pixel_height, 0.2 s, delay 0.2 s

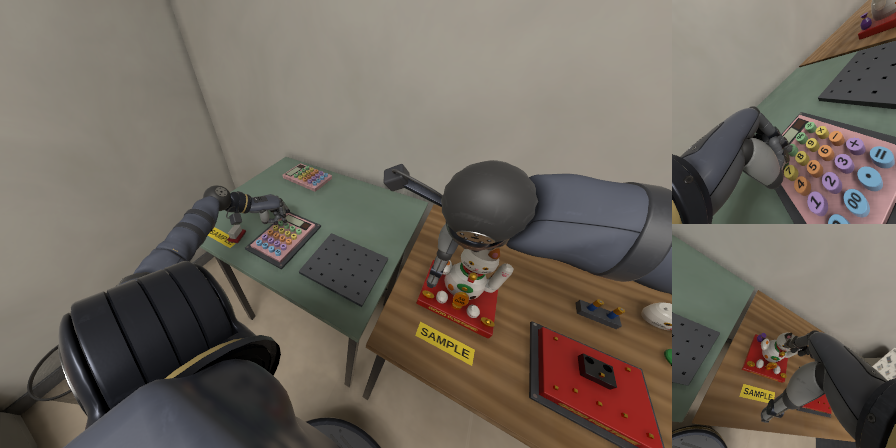R 195 331 259, 0 100 0, 67 0 74, 96, tips 15 -12 123, 21 106 124, 4 106 125, -13 107 122, -28 104 102. L -178 561 595, 34 94 10, -81 34 -47, 0, tips 21 -44 80, 17 -48 125, 6 -44 75, -10 -40 66, -22 -39 60. Base. Camera 602, 0 69 72, 100 0 0

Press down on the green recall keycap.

R446257270500500500500 L284221048499500501500t500500500i500500500m500500500r500500500l500500500 B500500500
